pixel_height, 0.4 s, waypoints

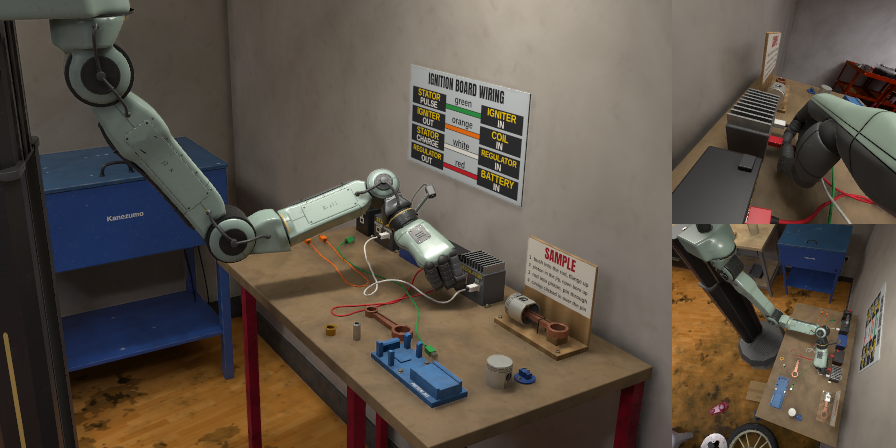R 246 711 1532, 40 92 2, 34 -12 -93, 0, tips 19 48 126, 25 64 131, 8 52 80, -13 49 72. Base. Camera 734, 0 35 94, 100 0 0

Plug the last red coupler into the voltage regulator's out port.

R454286024500499500500t505511494i503486490m500500499r500500500 B500500500
